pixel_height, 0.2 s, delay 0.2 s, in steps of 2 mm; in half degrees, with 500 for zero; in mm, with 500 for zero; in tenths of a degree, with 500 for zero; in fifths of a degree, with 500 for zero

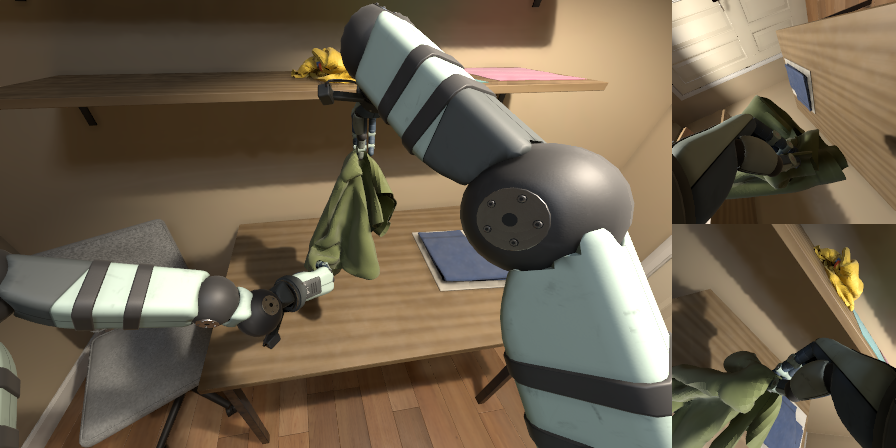R 48 196 485, 0 100 0, -8 0 100, 0, tips 13 30 105, 18 43 106, 4 40 106, -10 38 103. L -43 446 379, -12 50 86, -99 1 -14, 0, tips 12 -30 106, 18 -42 105, 3 -41 106, -10 -39 103. Base. Head -5 38. Camera 1514, 0 62 79, 100 0 0

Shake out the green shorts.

R371161644t504536480i497478489m500490494r500500500 L302252567480491496500t505465481i497521489m501511493r500500500 B500500500
